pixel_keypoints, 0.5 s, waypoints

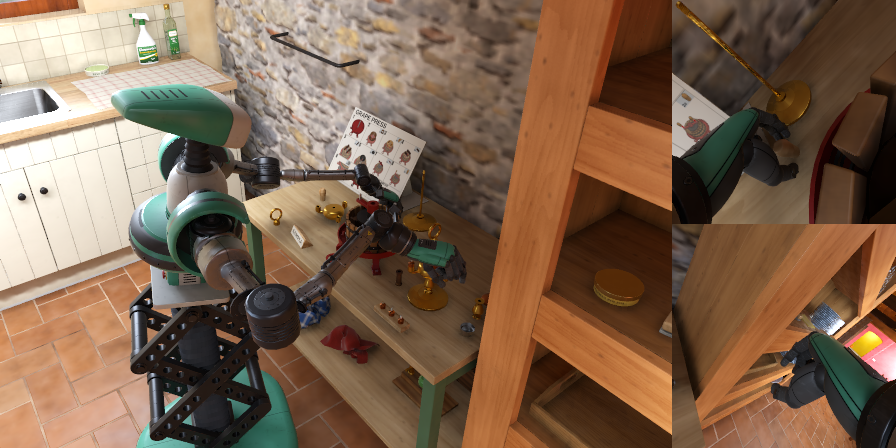R 265 130 1316, 41 81 42, 89 -25 -39, 18, tips 15 24 124, 15 70 126, 6 43 74, -10 40 66, -21 39 60. L 191 -19 2078, 0 84 55, -92 22 -33, 42, tips 15 -18 125, 24 -75 126, 7 -75 125, -10 -40 66, -21 -39 60. Base. Camera 1889, -1 -84 -55

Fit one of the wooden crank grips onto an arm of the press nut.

R596520500607584499620580501t500500500i500499500m500500499r500500500l499500500 L553448500546493501558489499t500493500i500508500m500506500r500500500l500500500 B500500500
